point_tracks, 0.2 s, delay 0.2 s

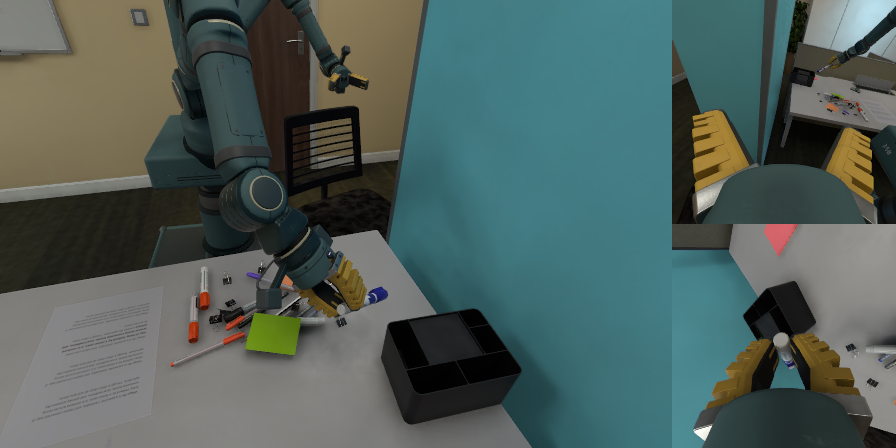R 13 113 481, 61 73 32, -75 40 53, 14. L 49 -474 1131, 36 68 -64, -93 17 -34, 87. Camera 570, 4 -82 -58
0: (290.9, 241.9, 0.443)
1: (353.2, 296.8, 0.472)
2: (335.4, 303.2, 0.490)
10: (336.7, 72.0, 1.207)
11: (334.9, 85.9, 1.113)
12: (363.3, 84.9, 1.148)

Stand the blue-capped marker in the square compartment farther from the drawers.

0: (376.3, 207.2, 0.449)
1: (434.6, 267.1, 0.466)
2: (417.7, 280.5, 0.466)
10: (336.7, 72.0, 1.207)
11: (334.9, 85.9, 1.112)
12: (363.3, 84.9, 1.148)
